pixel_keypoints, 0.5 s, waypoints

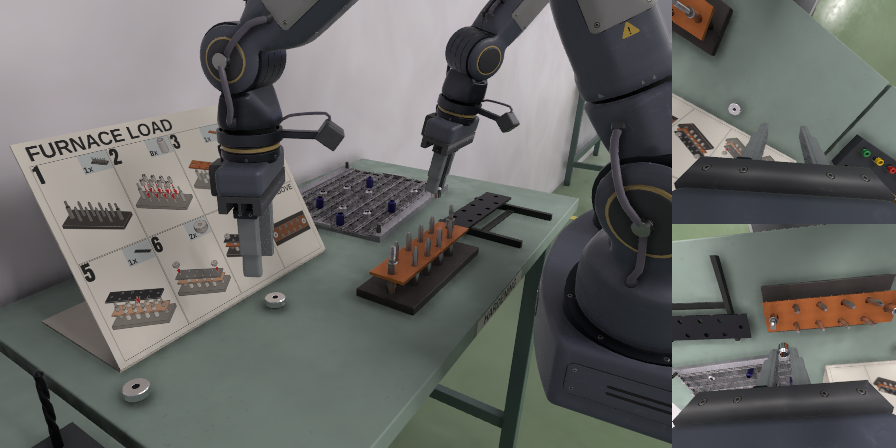R 173 -70 905, -17 85 50, -58 32 -75, 16. L -90 37 611, 1 92 39, -13 39 -91, 44. Base. Camera 418, -1 -92 -39

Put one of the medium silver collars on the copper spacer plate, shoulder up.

R634368457615466453610471466 L415398500 B500500500
